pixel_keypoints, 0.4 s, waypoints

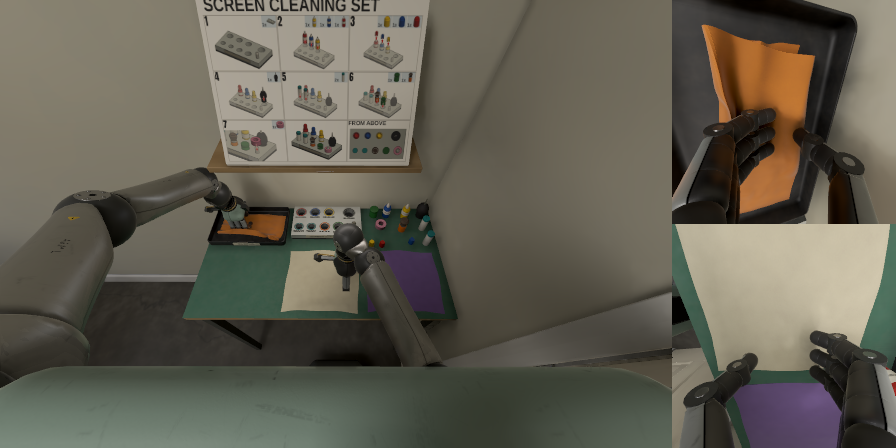R 31 172 787, 0 58 81, 1 -81 58, 60, tips 0 -40 145, 23 38 146, 0 38 147, -23 37 146. L -364 -22 948, 0 31 95, 0 -95 31, 19, tips 0 19 145, 23 -18 146, 0 -18 147, -23 -18 146. Base. Head 0 54. Camera 787, 0 -58 -81

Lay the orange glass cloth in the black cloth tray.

R510551500508593500508559500t500500500r500500500 L395479491409485494407503490t500500500i500500500m500499500r500499500 B500500500
